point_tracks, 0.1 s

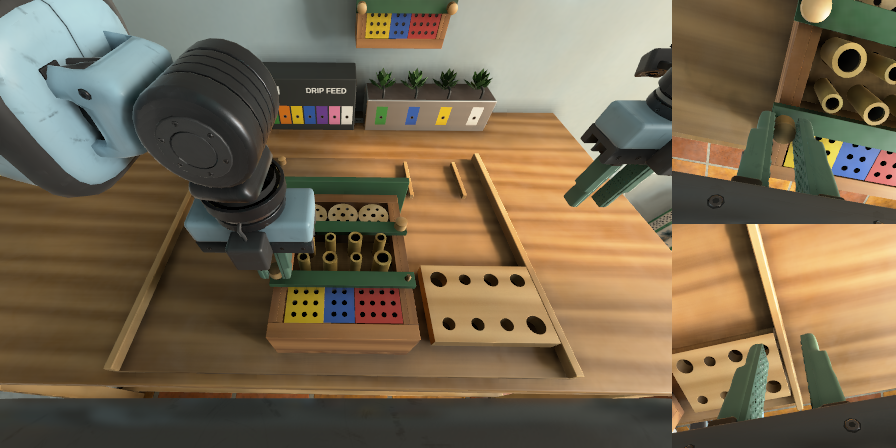R 340 -38 361, 0 60 80, 100 1 -1, 28. L -77 55 342, 0 60 80, 100 1 -1, 17. Base. Head 0 53. Camera 431, 0 -60 -80
0: (682.2, 111.5, 0.264)
1: (571.4, 194.7, 0.361)
2: (607.6, 195.1, 0.361)
10: (250.2, 204.1, 0.246)
11: (288.6, 266.6, 0.342)
12: (259.7, 266.4, 0.342)
base: (0.000, 0.000, 0.000)
head: (0.000, 0.924)

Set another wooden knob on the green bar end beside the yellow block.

0: (682.2, 111.5, 0.265)
1: (571.4, 194.7, 0.361)
2: (607.5, 195.1, 0.361)
10: (252.1, 209.1, 0.252)
11: (282.9, 269.2, 0.347)
12: (267.4, 269.0, 0.348)
